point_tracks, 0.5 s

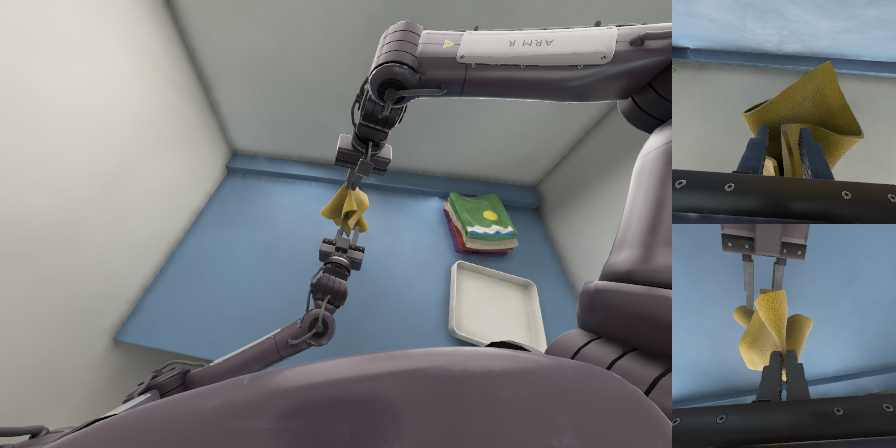R 38 -98 554, -19 48 86, -98 -19 -11, 4. L 40 17 652, 26 -65 72, -96 -22 15, 31. Base. Camera 689, 0 -59 -80
0: (365.2, 145.6, 0.452)
1: (355.2, 184.3, 0.556)
2: (345.7, 182.3, 0.553)
10: (338.5, 260.3, 0.566)
11: (340.1, 226.8, 0.656)
12: (357.2, 230.6, 0.648)
base: (0.000, 0.000, 0.000)

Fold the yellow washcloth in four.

0: (365.1, 145.6, 0.451)
1: (355.2, 184.3, 0.556)
2: (345.6, 182.2, 0.553)
10: (338.6, 260.4, 0.567)
11: (341.9, 227.1, 0.656)
12: (355.6, 230.2, 0.650)
